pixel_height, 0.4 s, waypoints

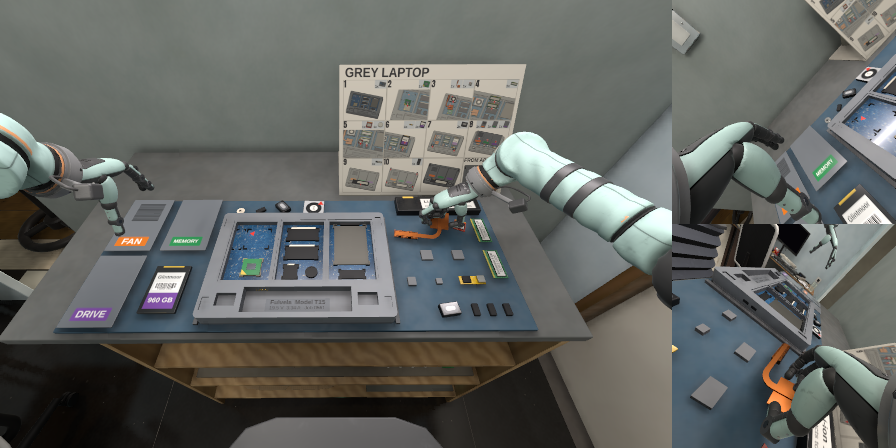R 231 494 403, -2 99 -11, -99 0 12, 22, tips 14 15 91, 14 62 92, 5 37 57. L -333 341 321, 0 100 0, 0 0 -100, 81, tips 13 10 103, 18 -89 104, 3 -90 105. Base. Head 0 43. Camera 526, 0 77 64, 100 0 0

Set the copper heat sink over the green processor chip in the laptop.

R438225037500500500485t500514496i502485494m500500500 L133205186500500500500 B500500500
